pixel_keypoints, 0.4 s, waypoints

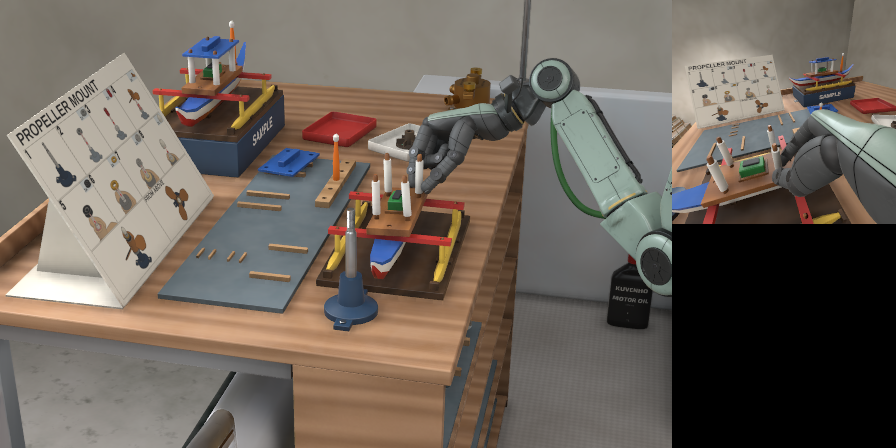R 142 -71 1795, -48 87 -10, -72 -33 62, 0, tips 20 44 149, 22 69 150, 8 54 76, -13 51 68. Base. Camera 804, -1 -91 -42

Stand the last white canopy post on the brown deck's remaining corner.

R619343501591440500579434502t501513496i502488496m500499500r500499500 B500500500
